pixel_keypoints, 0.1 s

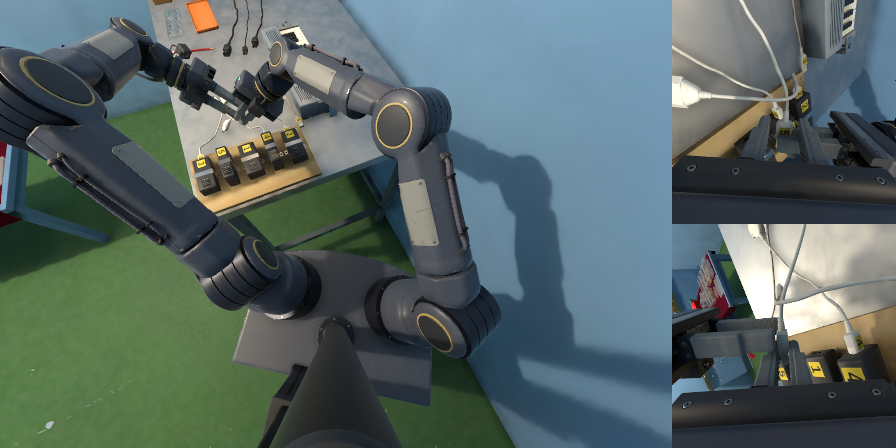R -259 -292 616, -73 23 64, 68 28 68, 11. L -275 -317 617, 71 27 65, 70 -26 -67, 32. Camera 571, 0 -36 -93

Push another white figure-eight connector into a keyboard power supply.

R434306515401334493408342485 L341282500397311477391330485
